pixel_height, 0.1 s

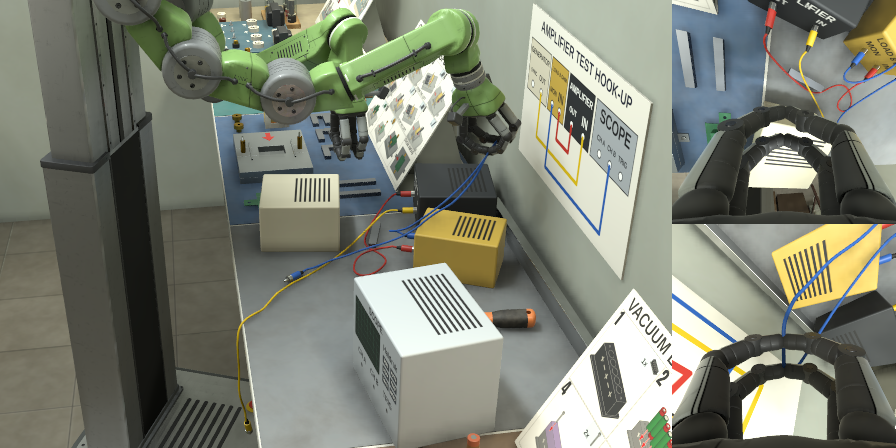R 299 770 1661, 38 92 5, -76 28 59, 0, tips 18 -6 130, 18 5 130, -18 5 130, -18 -6 130. L 29 859 1829, 5 98 -17, 29 -18 -94, 0, tips 18 6 142, 18 -4 143, -18 -4 142, -18 5 142. Base. Camera 1014, 0 49 87, 100 0 0

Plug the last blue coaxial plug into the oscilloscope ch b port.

R494149244t500509494i500486491m500486492r500514491 L349154156t500494496i500511494m500511494r500489494 B500500500
